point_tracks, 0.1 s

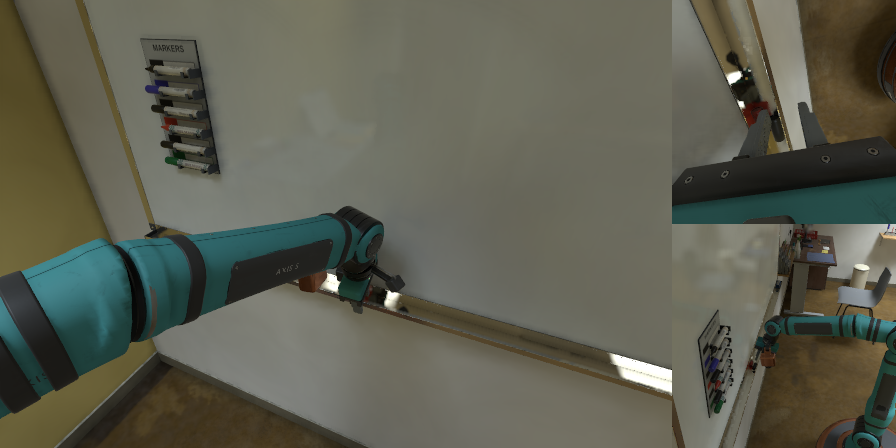R 57 171 746, 11 68 72, -38 70 -61, 36. Camera 1432, 1 -86 -52
0: (357.2, 267.8, 0.659)
1: (364.4, 288.6, 0.763)
2: (356.2, 309.5, 0.729)

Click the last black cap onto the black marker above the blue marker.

0: (356.1, 274.0, 0.668)
1: (363.4, 293.8, 0.771)
2: (355.3, 314.7, 0.737)
